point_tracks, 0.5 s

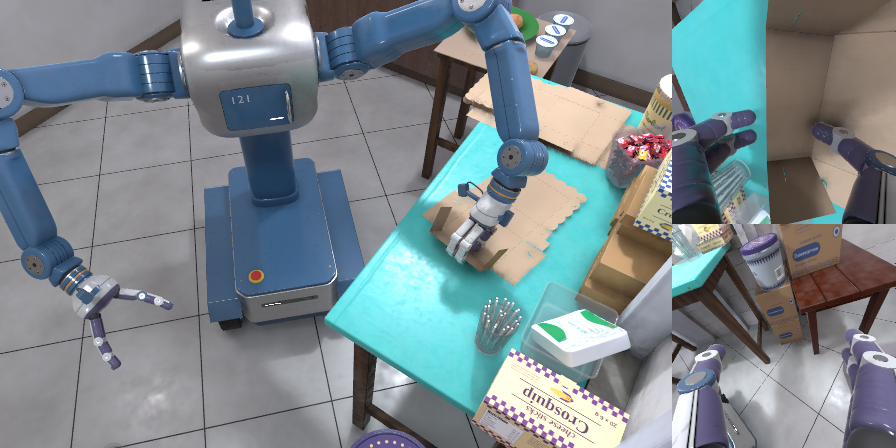R -397 220 1035, 75 66 7, -62 74 -27, 126, tips 0 -75 146, 12 74 147, -12 74 147. L 273 62 1077, -33 79 51, 67 -18 72, 57, tips 0 38 136, 12 -36 137, -12 -36 137. Camera 1618, -2 -62 -78
0: (92.2, 293.3, 1.026)
1: (164.3, 303.5, 1.054)
2: (112.2, 360.9, 1.015)
3: (0.000, -0.075, 0.146)
4: (0.012, 0.074, 0.147)
5: (-0.012, 0.074, 0.147)
10: (492.0, 206.3, 1.016)
11: (473.1, 248.5, 1.105)
12: (455.2, 256.6, 1.050)
13: (0.000, 0.038, 0.136)
14: (0.012, -0.036, 0.137)
15: (-0.012, -0.036, 0.137)

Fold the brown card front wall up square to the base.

0: (91.9, 294.0, 1.026)
1: (164.0, 304.0, 1.055)
2: (112.0, 361.5, 1.015)
10: (478.8, 218.1, 1.003)
11: (474.7, 248.1, 1.109)
12: (451.9, 265.5, 1.072)
14: (0.012, -0.037, 0.137)
15: (-0.012, -0.037, 0.137)
